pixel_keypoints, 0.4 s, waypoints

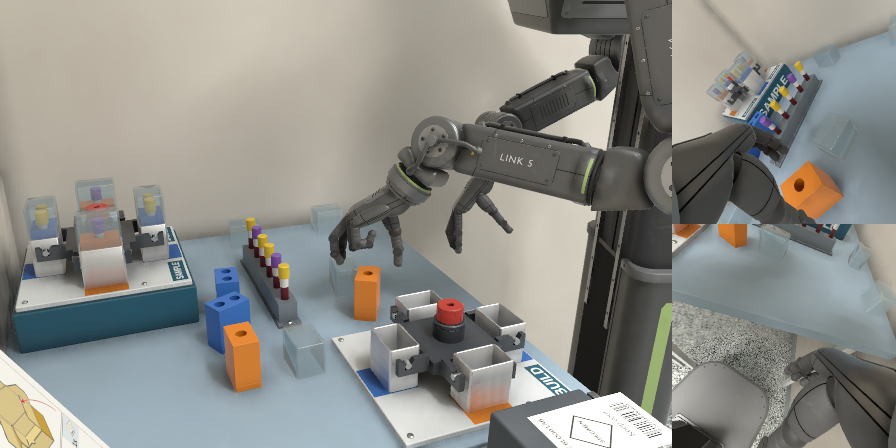R 274 27 1172, 39 92 12, -92 37 14, 81, tips 13 -10 103, 18 89 104, 3 90 105, -11 90 102, -24 88 86. L 48 48 915, 0 93 36, 99 6 -16, 71, tips 12 2 105, 20 -81 106, 5 -81 105, -8 -34 55, -18 -33 50. Base. Camera 1287, 0 -93 -36

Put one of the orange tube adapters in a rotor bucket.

R621432500670505500619535500t500500500 L531437502563557501498551502t500500500i500500500m500501500r500500500l500500500
